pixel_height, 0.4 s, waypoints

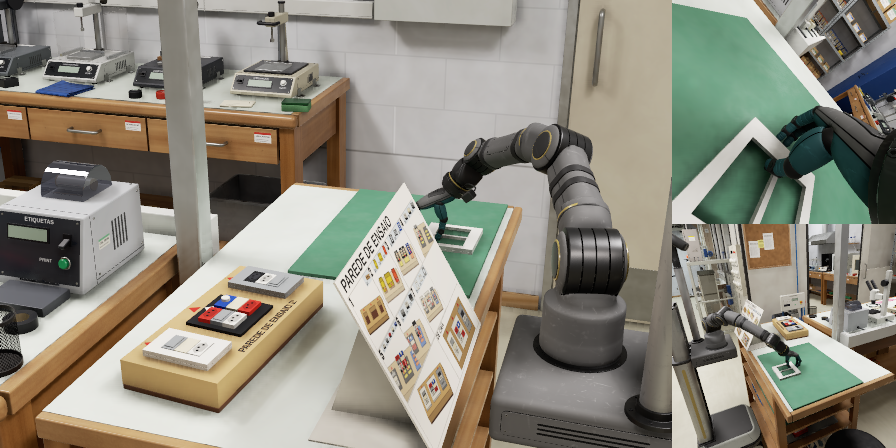R 202 770 1829, -1 100 0, -95 -1 33, 30, tips 12 18 104, 18 60 106, 3 61 105. Base. Camera 793, 0 38 93, 100 0 0

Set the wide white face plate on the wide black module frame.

R427234021500500500476t501513497i500488498m500493499 B500500500
